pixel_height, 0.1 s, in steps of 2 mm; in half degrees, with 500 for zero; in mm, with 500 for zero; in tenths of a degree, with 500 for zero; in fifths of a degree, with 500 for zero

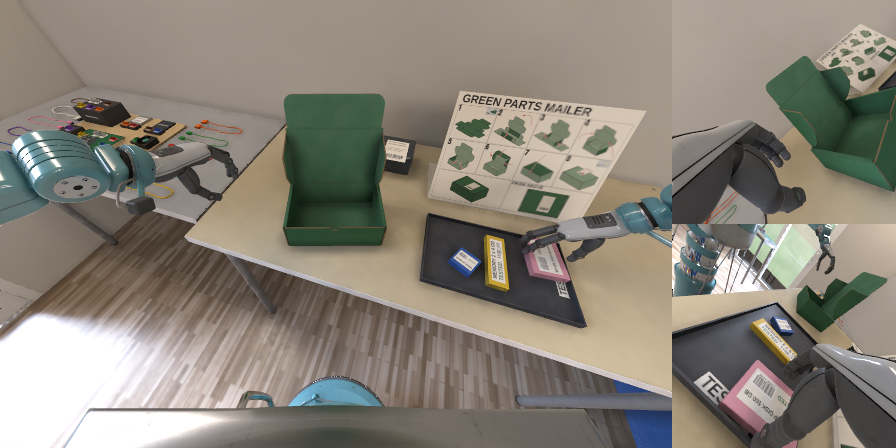R 527 479 286, 0 100 0, -96 0 27, 88, tips 15 -4 125, 21 97 126, 4 101 126. L -239 325 363, 24 93 26, -44 35 -83, 42, tips 15 -19 124, 21 -75 125, 4 -75 125. Base. Head 0 52. Camera 1318, 0 79 62, 100 0 0

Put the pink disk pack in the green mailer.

R542253415500500500499t500501500i500501500m500500499 L223183497t500500500i500500500m500500500 B500500500
